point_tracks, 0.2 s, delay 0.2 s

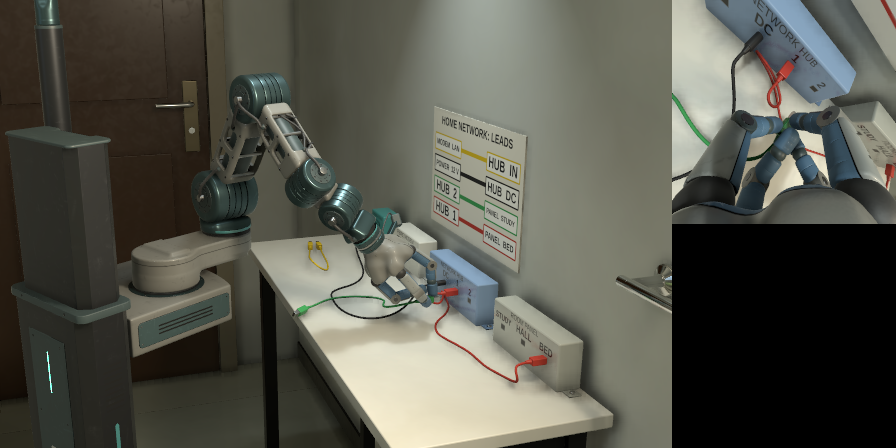R 173 148 1679, 63 69 36, 23 27 -93, 10, tips 0 -16 157, 23 0 157, 0 14 157, 12 0 137. Base. Camera 666, 0 -96 -28
0: (384.6, 256.2, 1.636)
1: (418.2, 293.7, 1.693)
2: (423.2, 299.0, 1.665)
3: (0.000, -0.016, 0.157)
4: (0.023, 0.000, 0.157)
5: (0.000, 0.014, 0.157)
6: (0.012, 0.000, 0.137)
base: (0.000, 0.000, 0.000)

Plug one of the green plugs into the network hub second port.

0: (407.1, 260.2, 1.637)
1: (440.1, 297.3, 1.693)
2: (444.2, 300.7, 1.675)
3: (0.000, -0.010, 0.155)
5: (0.000, 0.004, 0.153)
6: (0.011, 0.000, 0.137)
